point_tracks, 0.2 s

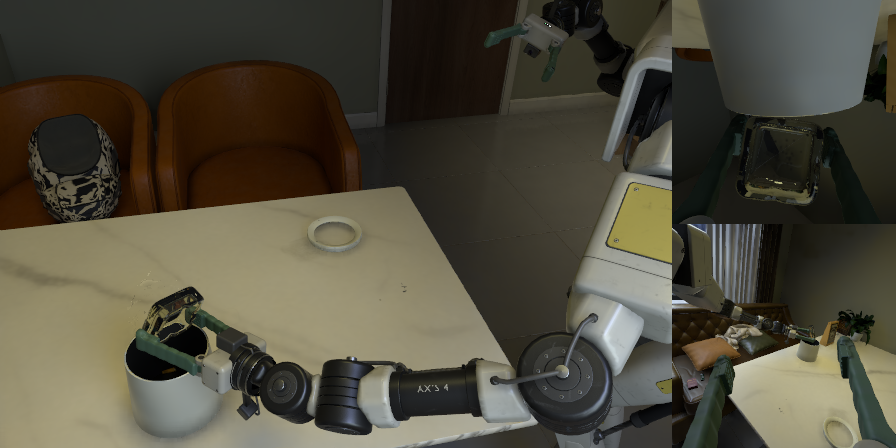R 379 -347 1205, -57 52 -64, -78 -58 23, 124. L -266 166 937, -82 -28 49, -56 27 -78, 88. Camera 1608, 0 -82 -57
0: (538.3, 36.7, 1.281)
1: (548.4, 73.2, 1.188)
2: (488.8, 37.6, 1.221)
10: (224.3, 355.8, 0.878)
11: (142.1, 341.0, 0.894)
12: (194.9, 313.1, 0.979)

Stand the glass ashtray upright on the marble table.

0: (538.5, 36.5, 1.281)
1: (548.5, 73.1, 1.188)
2: (488.9, 37.4, 1.221)
10: (230.8, 343.3, 0.868)
11: (155.1, 328.7, 0.901)
12: (200.4, 312.6, 0.972)
